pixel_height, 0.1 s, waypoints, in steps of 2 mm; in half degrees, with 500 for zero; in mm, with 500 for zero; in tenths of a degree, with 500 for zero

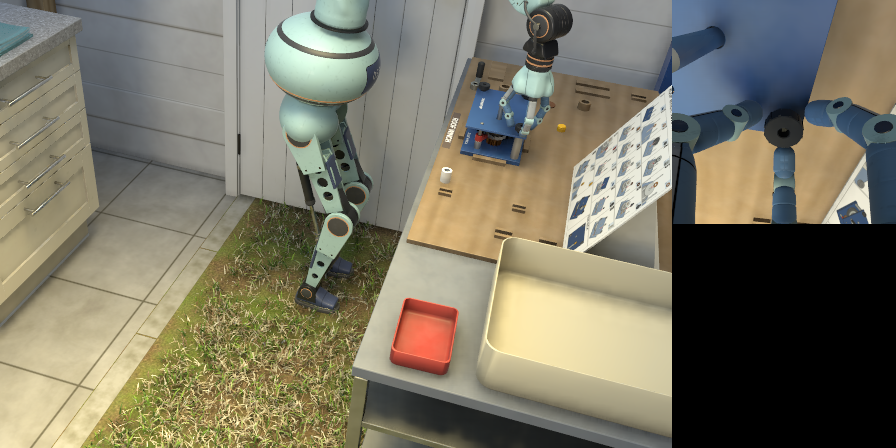R 501 803 1527, -1 100 0, 81 1 -59, 37, tips 0 -27 146, 23 13 146, -23 14 146. Base. Camera 1755, 5 59 80, 100 -8 0

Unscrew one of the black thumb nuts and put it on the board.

R521125476500579500499t500500500i500500500m500500500 B500500500
